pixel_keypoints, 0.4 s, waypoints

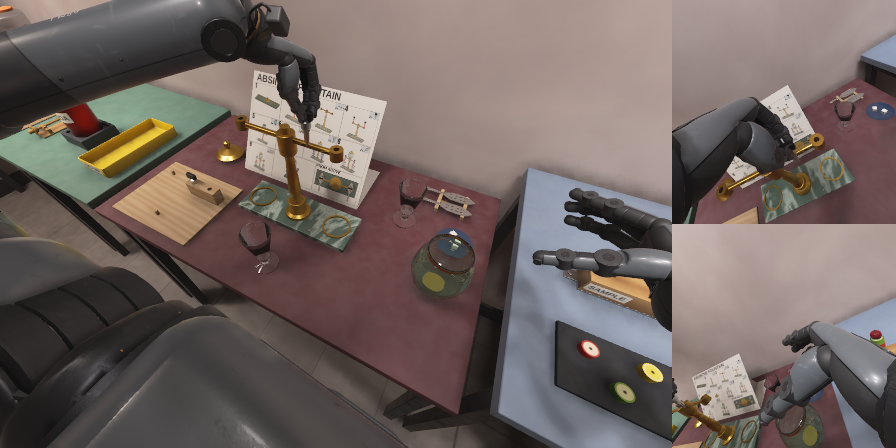R 291 6 343, -66 -31 69, 70 -60 40, 96, tips 17 -13 122, 29 106 123, 6 107 125, -18 107 121. L -55 -202 485, 15 68 72, -46 69 -56, 5, tips 16 -36 122, 24 -58 124, 6 -57 124, -14 -43 57. Camera 600, 0 -63 -78

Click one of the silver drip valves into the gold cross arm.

Rt500500500 L486212491496335495501328489t509455471i498525487m500525484r500501501
